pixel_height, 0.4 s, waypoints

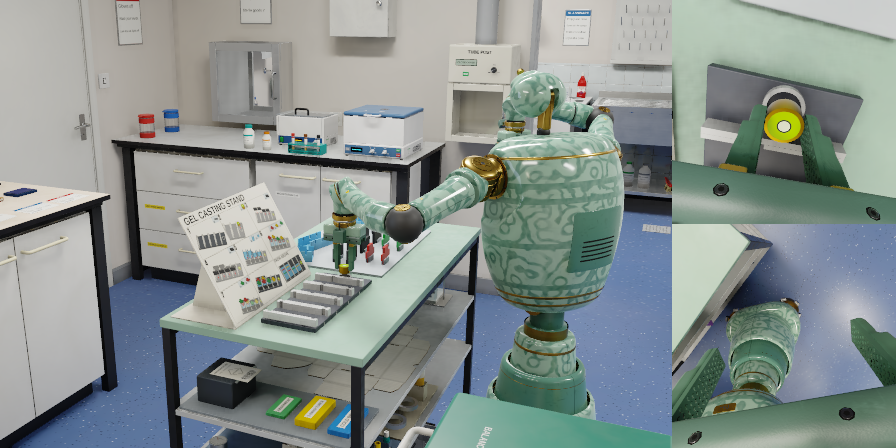R 598 505 2465, 0 100 0, 86 0 50, 110. L 24 687 1967, 0 100 0, 91 0 -41, 31. Base. Camera 741, 0 28 96, 100 0 0

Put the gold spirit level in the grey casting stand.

R511165237 L343268044500499500496 B500500500
